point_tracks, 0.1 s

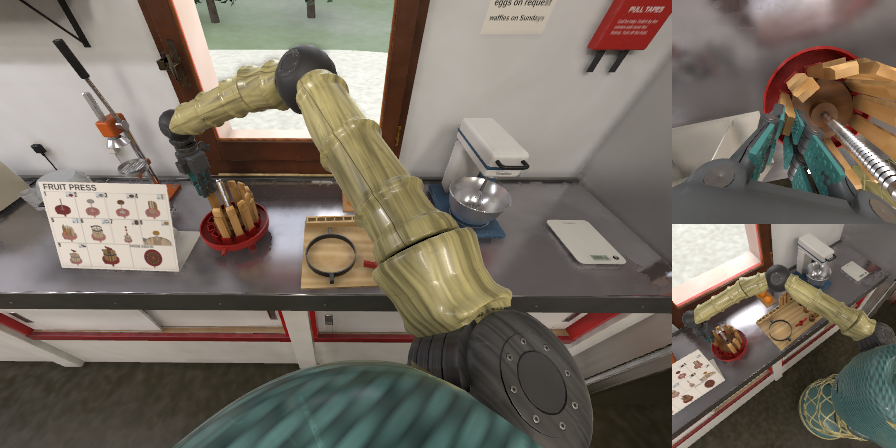R -458 -122 904, 1 70 71, 86 36 -36, 11. Base. Head -40 45. Camera 752, 0 -71 -71
0: (191.3, 158.3, 0.819)
1: (202.2, 187.0, 0.910)
2: (208.1, 189.7, 0.899)
base: (0.000, 0.000, 0.000)
head: (-0.698, 0.785)

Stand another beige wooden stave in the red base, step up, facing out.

0: (191.8, 159.5, 0.821)
1: (203.6, 188.4, 0.910)
2: (207.5, 190.2, 0.903)
head: (-0.696, 0.785)
